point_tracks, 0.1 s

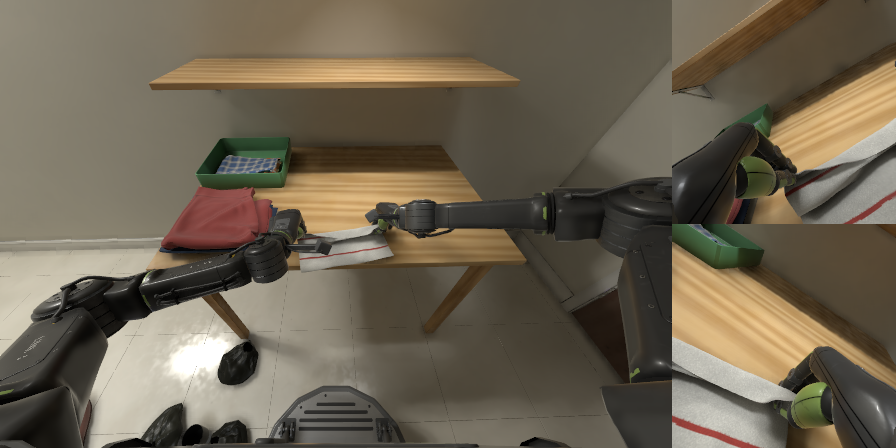R 124 18 689, -17 60 78, -10 -80 59, 0, tips 14 42 124, 20 52 126, 2 47 125, -13 47 121, -27 49 109. L -96 23 621, 12 30 95, 9 95 -31, 0, tips 15 -43 125, 22 -52 126, 4 -47 126, -13 -47 122, -28 -49 109. Base. Head 0 46. Camera 534, 0 -70 -72
0: (389.4, 202.5, 0.596)
1: (375.9, 231.4, 0.683)
2: (374.5, 226.1, 0.695)
3: (0.014, 0.042, 0.124)
4: (0.020, 0.052, 0.126)
5: (0.002, 0.047, 0.125)
6: (-0.013, 0.047, 0.121)
7: (-0.027, 0.049, 0.109)
10: (286.3, 217.5, 0.507)
11: (300.6, 234.9, 0.617)
12: (300.3, 228.0, 0.624)
13: (0.015, -0.043, 0.125)
14: (0.022, -0.052, 0.126)
15: (0.004, -0.047, 0.126)
16: (-0.013, -0.047, 0.122)
17: (-0.028, -0.049, 0.109)
base: (0.000, 0.000, 0.000)
head: (-0.001, 0.800)

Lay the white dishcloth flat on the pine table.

0: (389.4, 202.5, 0.596)
1: (375.8, 231.5, 0.683)
2: (374.5, 226.2, 0.695)
3: (0.019, 0.069, 0.111)
4: (0.019, 0.033, 0.118)
5: (0.005, 0.039, 0.121)
7: (-0.028, 0.050, 0.109)
10: (286.7, 210.8, 0.517)
11: (300.6, 231.2, 0.625)
12: (300.4, 224.6, 0.632)
13: (0.018, -0.075, 0.111)
14: (0.019, -0.033, 0.118)
15: (0.005, -0.039, 0.120)
